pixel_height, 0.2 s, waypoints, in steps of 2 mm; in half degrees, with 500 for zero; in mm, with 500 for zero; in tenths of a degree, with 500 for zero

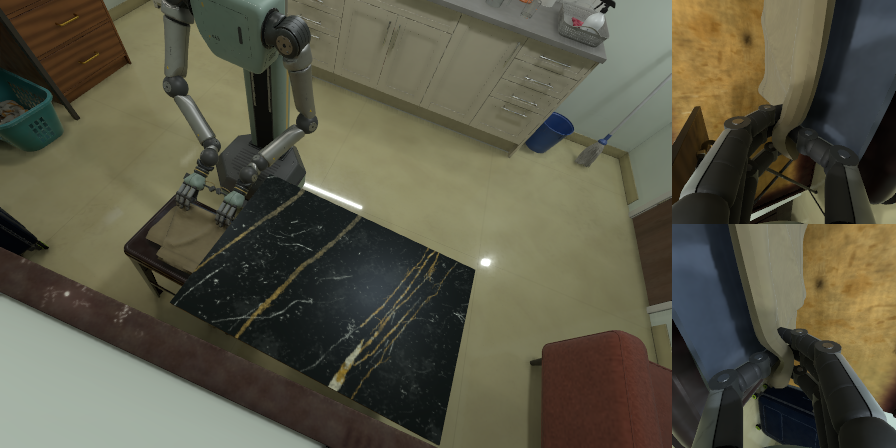R -487 1162 720, -37 43 -82, -17 -90 -39, 5, tips 0 -13 143, 23 0 146, 0 9 148, -23 -1 145. L -309 1162 643, -38 43 -82, 18 90 39, 4, tips 0 12 142, 23 -1 145, 0 -10 148, -23 5 144. Base. Camera 1709, 13 85 50, 99 -15 0

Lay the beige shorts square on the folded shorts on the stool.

R184203272500500500495t500525486i500487492m500479490r500487493 L223222272500500500497t500477487i500512493m500519491r500511493 B500500500
